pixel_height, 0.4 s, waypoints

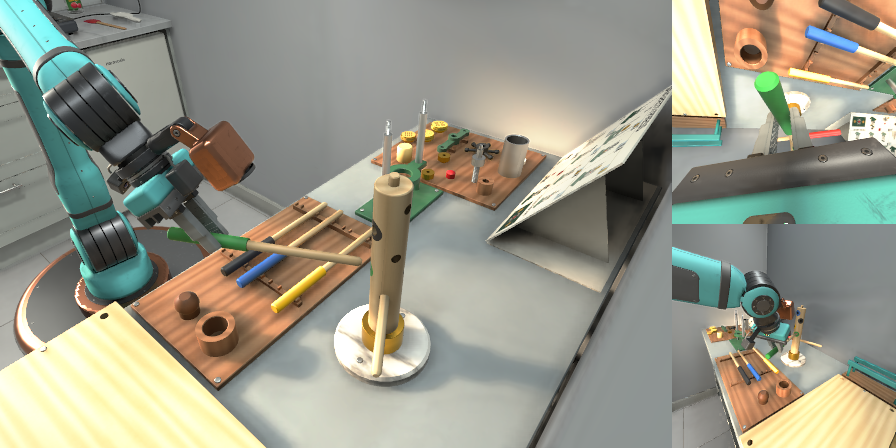R -185 399 492, 52 85 -10, 19 0 98, 18. Camera 580, -1 61 79, 100 2 0

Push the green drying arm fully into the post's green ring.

R228237180500500500482
